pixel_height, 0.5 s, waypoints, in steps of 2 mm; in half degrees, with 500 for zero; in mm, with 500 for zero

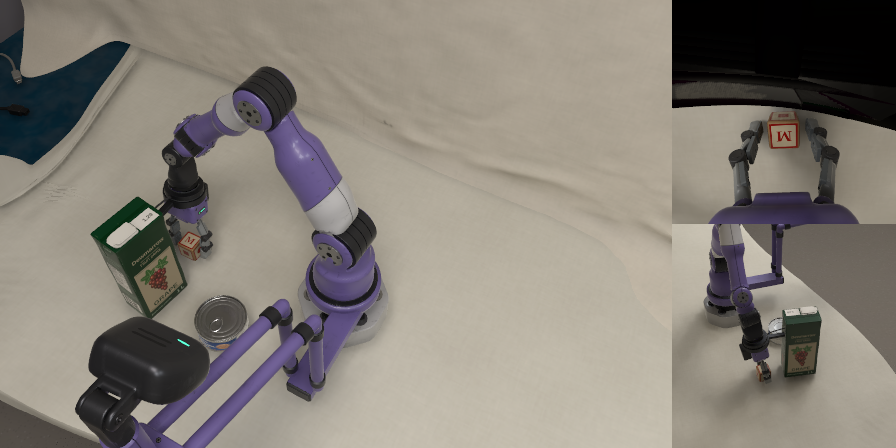R -259 896 644, -8 99 -15, -88 0 47, 52. Camera 1680, 0 79 61, 100 0 0

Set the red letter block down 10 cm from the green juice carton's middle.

R187227413485500509500
